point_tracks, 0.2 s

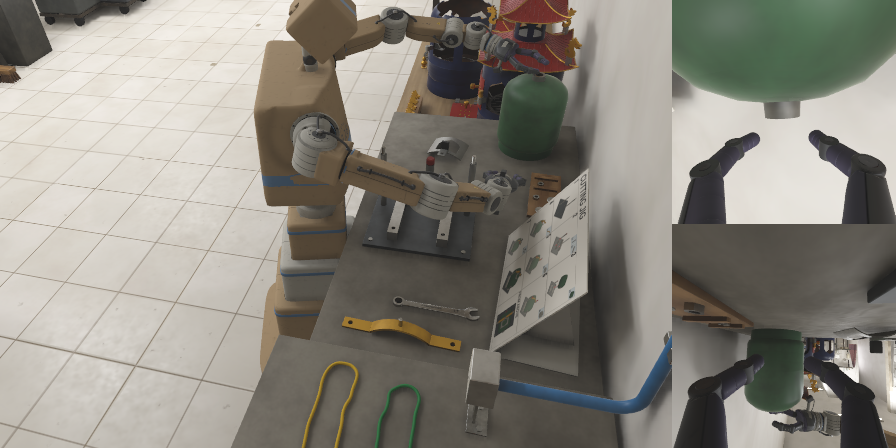R 513 -147 1644, 38 -30 87, -92 -22 33, 44, tips 0 -31 146, 0 30 146. L 635 -492 1694, 77 53 -36, 63 -54 56, 54, tips 0 36 146, 0 -35 147. Base. Camera 1066, -6 -75 -65
0: (499.8, 183.7, 1.539)
1: (515.4, 176.5, 1.634)
2: (493.8, 172.5, 1.655)
3: (0.000, -0.031, 0.146)
4: (0.000, 0.030, 0.146)
10: (504.7, 49.3, 1.737)
11: (543.6, 60.8, 1.715)
12: (533.6, 69.7, 1.673)
13: (0.000, 0.036, 0.146)
14: (0.000, -0.035, 0.147)
base: (0.000, 0.000, 0.000)

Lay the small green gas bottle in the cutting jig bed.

0: (499.7, 183.7, 1.539)
1: (515.3, 176.5, 1.634)
2: (493.7, 172.5, 1.655)
3: (0.000, -0.030, 0.146)
10: (505.0, 53.3, 1.745)
11: (543.7, 64.7, 1.723)
12: (533.7, 73.8, 1.681)
